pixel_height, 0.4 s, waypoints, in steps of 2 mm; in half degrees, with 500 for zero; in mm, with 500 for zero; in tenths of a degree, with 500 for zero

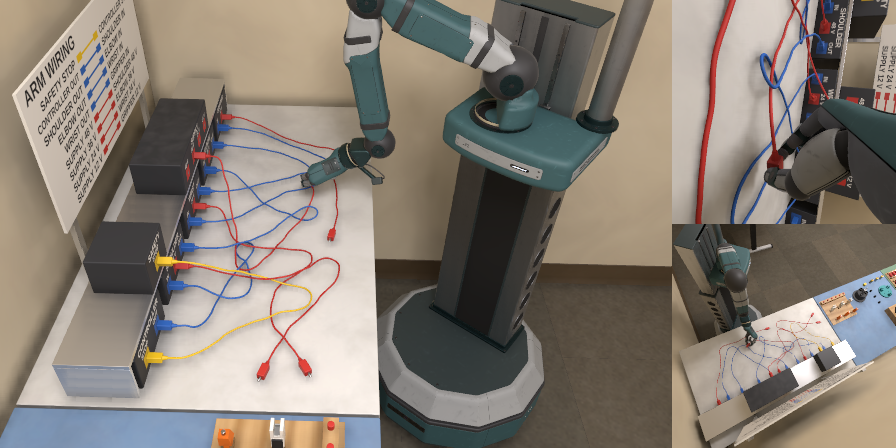R -57 976 1278, -41 69 60, -82 0 -57, 4, tips 16 33 123, 16 59 125, 7 45 63. Base. Camera 1814, 1 66 75, 100 -1 0

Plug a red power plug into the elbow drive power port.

R307173419511497491496t502512496i502488496m500500500 B500500500
